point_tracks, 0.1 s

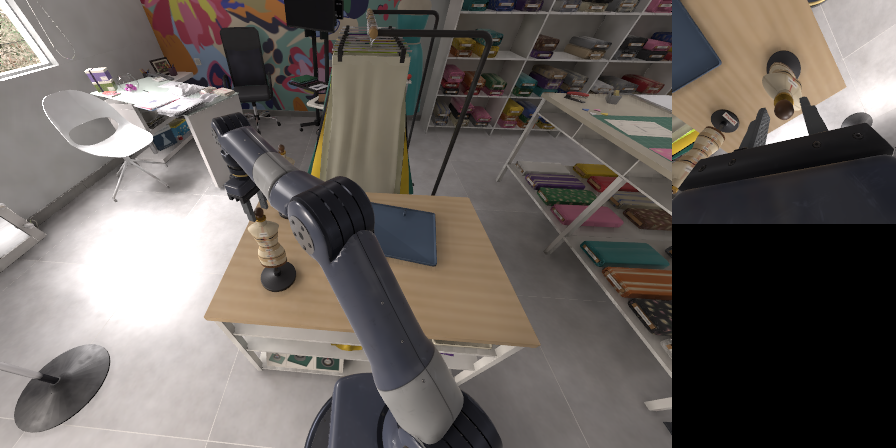R -218 -37 666, 1 71 70, -40 65 -65, 46. Base. Head 6 45. Camera 1534, 0 -70 -71
0: (245.3, 172.9, 0.581)
1: (264.0, 202.7, 0.687)
2: (249.5, 217.2, 0.644)
base: (0.000, 0.000, 0.000)
head: (0.098, 0.794)

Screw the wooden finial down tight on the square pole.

0: (245.5, 173.1, 0.581)
1: (259.1, 202.2, 0.689)
2: (254.8, 218.0, 0.642)
